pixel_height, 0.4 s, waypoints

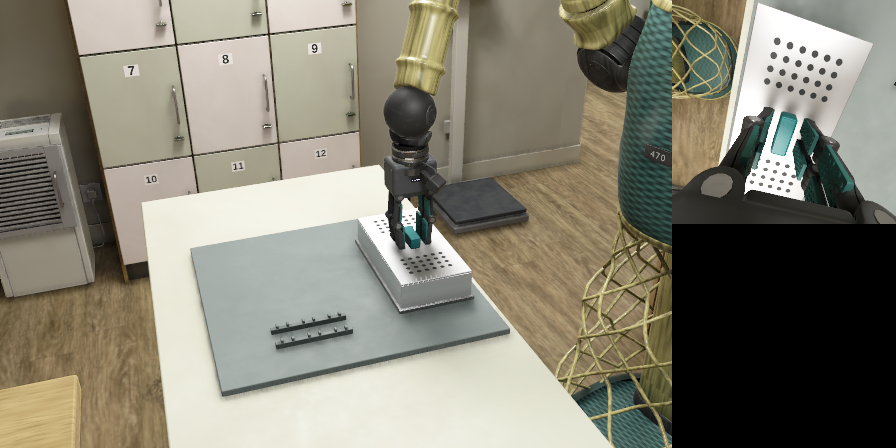R 106 672 1175, 1 100 0, -96 1 -27, 37. Base. Camera 763, -2 48 88, 100 4 0

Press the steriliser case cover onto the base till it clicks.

R410203149500500500533 B500500500
